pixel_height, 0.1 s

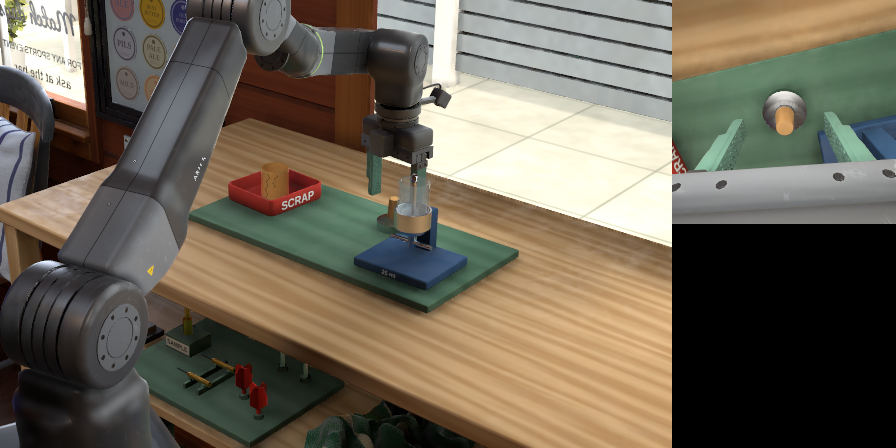R 101 684 1616, 0 100 0, 68 0 -74, 80. Base. Camera 754, 1 41 91, 100 -1 0

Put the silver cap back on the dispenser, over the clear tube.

R394210042500500500500
